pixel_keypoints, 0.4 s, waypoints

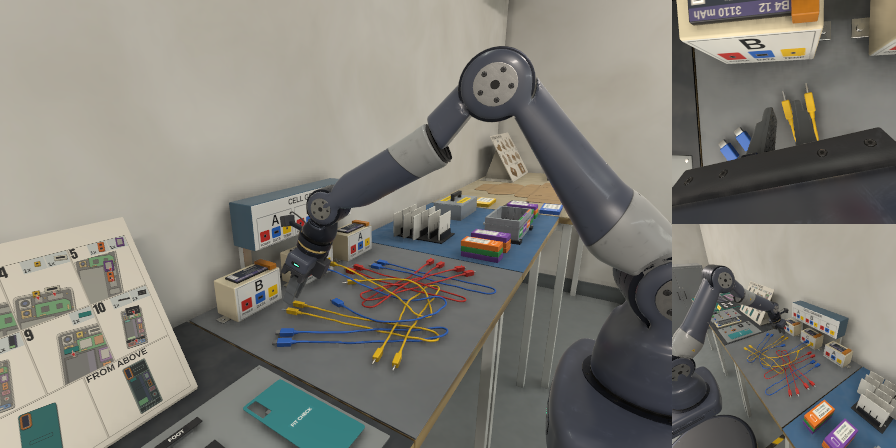R -93 151 794, -36 84 41, 39 -27 88, 22. Base. Camera 410, -4 -96 -28

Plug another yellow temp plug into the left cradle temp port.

R476557514454628517462617509 B500500500
